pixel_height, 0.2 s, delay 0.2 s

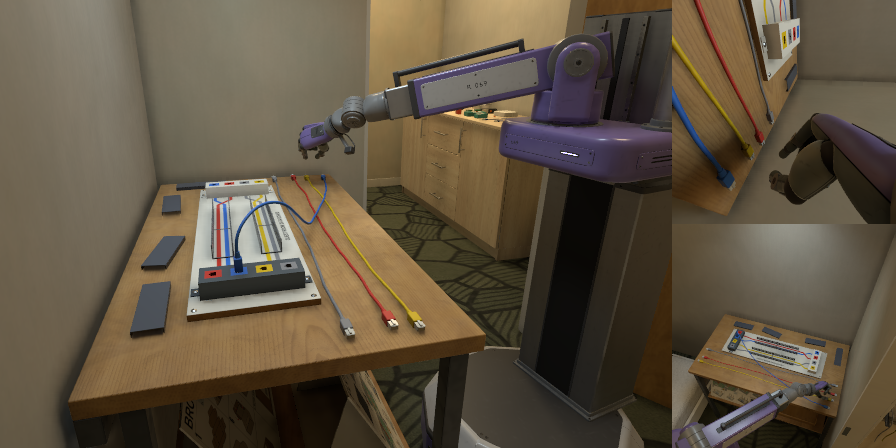R -76 282 1359, -8 66 75, -99 1 -11, 6, tips 15 30 122, 15 66 123, 7 36 87, -8 32 78, -18 32 70. Base. Camera 349, 0 35 94, 100 0 0

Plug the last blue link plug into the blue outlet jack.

R321164038500500501503t501498500i500502500m500500500r500500500l500500500 B500500500
